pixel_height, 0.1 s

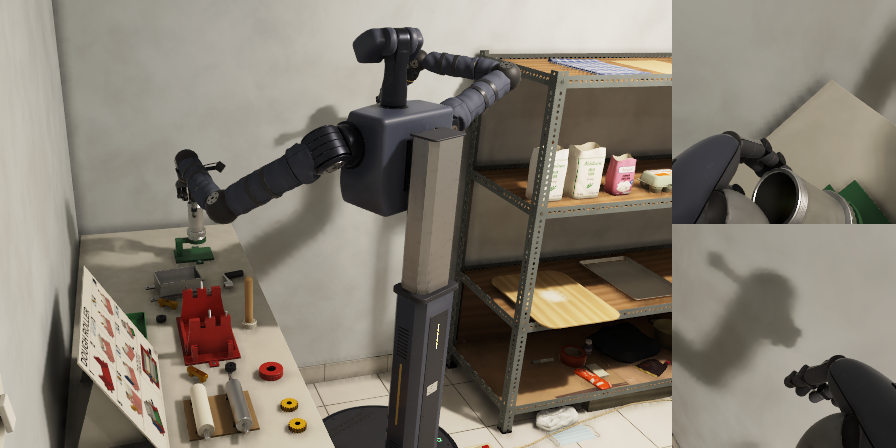R 208 513 2405, 0 100 0, -68 0 73, 96, tips 15 -12 123, 21 106 124, 4 106 125, -13 107 122, -28 104 102. L -440 792 2090, 0 100 -1, 20 -1 -98, 59, tips 15 -10 124, 24 -84 125, 7 -84 125, -10 -40 63, -21 -39 56. Base. Camera 961, 1 37 93, 100 -4 0

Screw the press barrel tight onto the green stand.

R388111447 L194208170500453500498t500499500i500502500m500501500r500500503l500500502 B500500500
